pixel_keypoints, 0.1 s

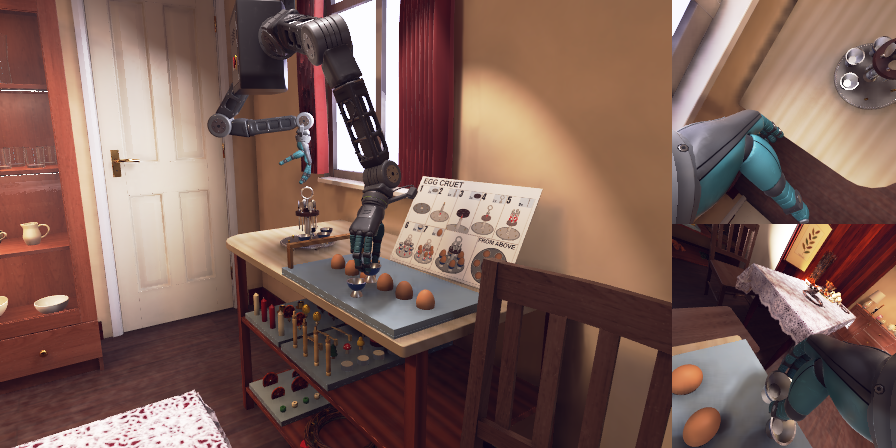R 80 93 1078, 1 98 20, -47 18 -87, 42, tips 15 18 124, 24 76 125, 6 75 125, -10 41 60. L -188 -220 1953, -69 72 6, -71 -64 -29, 96, tips 15 12 123, 21 -106 124, 4 -106 125, -13 -107 122. Base. Camera 436, -1 -98 -21

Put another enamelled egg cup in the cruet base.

R522470538526539532517546546t500505499i499496499m500497499r500500500 L474391500t500500500i500500500m500500500r500500500 B500500500
